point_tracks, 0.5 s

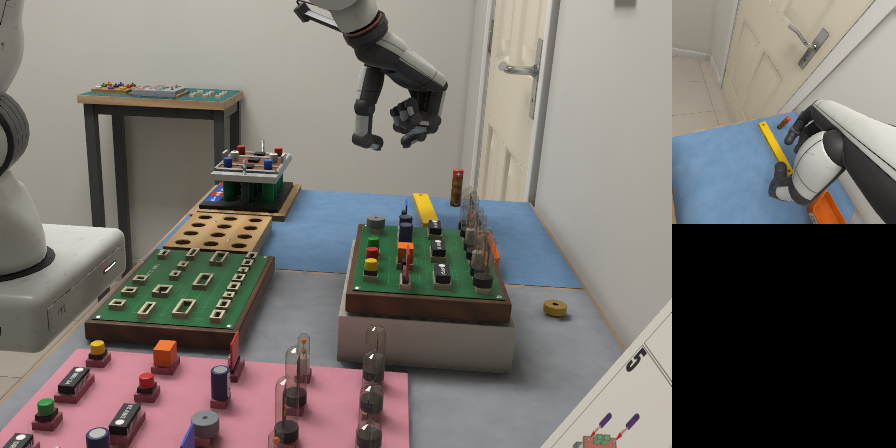R 89 -117 1117, -5 94 33, 84 -14 53, 22, tips 24 37 154, 24 97 157, 9 62 106, -14 57 93, -30 55 85. Base. Camera 338, 4 -95 -31
0: (397.2, 72.9, 1.077)
1: (380.7, 150.5, 1.106)
2: (401.5, 148.3, 1.128)
3: (0.024, 0.037, 0.154)
4: (0.024, 0.097, 0.157)
5: (0.009, 0.062, 0.106)
6: (-0.014, 0.057, 0.093)
7: (-0.030, 0.055, 0.085)
base: (0.000, 0.000, 0.000)

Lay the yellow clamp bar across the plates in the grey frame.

0: (428.5, 92.2, 1.089)
1: (410.7, 167.9, 1.123)
2: (435.8, 167.6, 1.129)
3: (0.024, 0.036, 0.155)
5: (0.009, 0.062, 0.105)
6: (-0.015, 0.057, 0.093)
7: (-0.030, 0.055, 0.084)
